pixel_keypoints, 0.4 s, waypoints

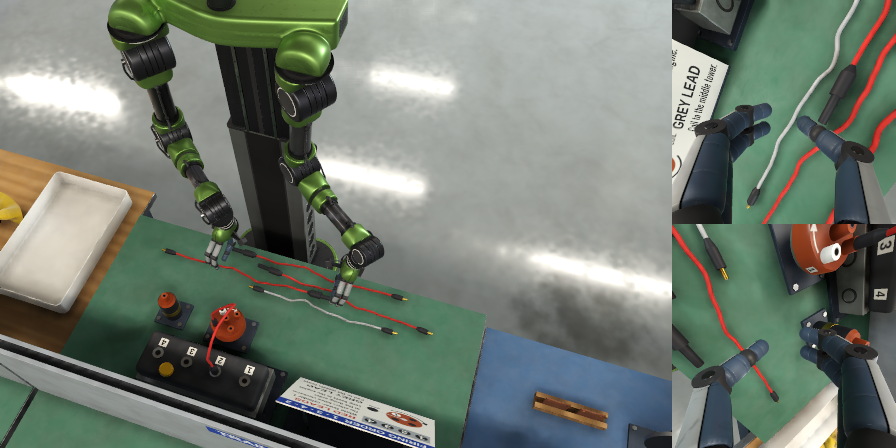R -368 114 1935, -24 83 50, -47 35 -81, 34, tips 0 -26 145, 12 25 147, -12 25 146. L -3 231 1930, -40 82 40, -8 -46 88, 28, tips 0 23 145, 12 -22 147, -12 -22 147. Base. Camera 1852, 0 -52 -85

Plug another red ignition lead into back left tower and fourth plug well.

R425496551416526555407541552t500500500i500500500m500500500 L556550511553590517551603519t500500499i500500500m500500499 B500500500
